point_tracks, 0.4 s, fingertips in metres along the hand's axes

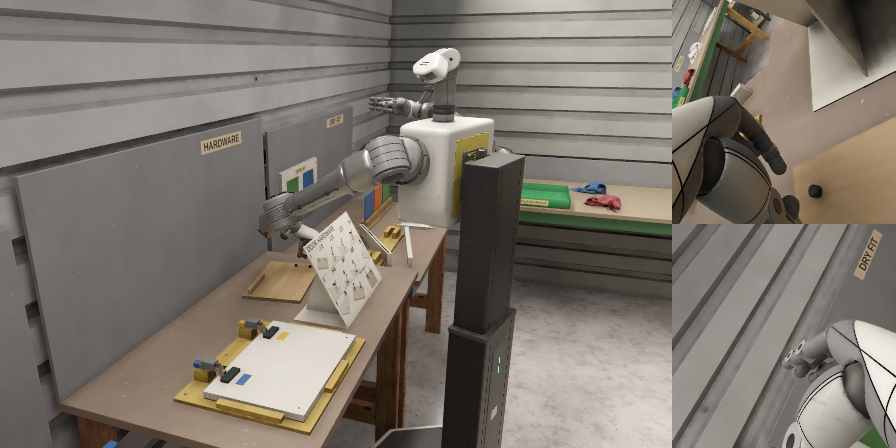R 162 -479 2087, -97 -4 -25, -23 -26 94, 104, tips 9 -10 133, 25 112 135, 7 113 135, -11 113 131. L -98 130 2055, -4 81 58, -99 4 -13, 11, tips 16 -31 122, 18 -71 124, 7 -47 80, -11 -44 71. Base. Camera 809, 0 -95 -31
0: (405.0, 103.5, 2.117)
1: (381.3, 101.4, 2.029)
2: (371.7, 100.1, 2.145)
3 thumb: (0.009, -0.010, 0.133)
4 index: (0.025, 0.112, 0.135)
5 middle: (0.007, 0.113, 0.135)
6 ring: (-0.011, 0.113, 0.131)
10: (310.0, 231.8, 1.985)
11: (305.4, 256.9, 2.053)
12: (313.5, 256.5, 2.057)
13 thumb: (0.016, -0.031, 0.122)
14 index: (0.018, -0.071, 0.124)
15 middle: (0.007, -0.047, 0.080)
16 ring: (-0.011, -0.044, 0.071)
base: (0.000, 0.000, 0.000)

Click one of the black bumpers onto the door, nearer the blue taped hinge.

0: (405.0, 103.5, 2.117)
1: (381.3, 101.5, 2.029)
2: (371.7, 100.1, 2.145)
10: (309.7, 231.9, 1.984)
11: (305.1, 257.1, 2.052)
12: (313.3, 256.6, 2.056)
14 index: (0.018, -0.070, 0.123)
15 middle: (0.006, -0.047, 0.081)
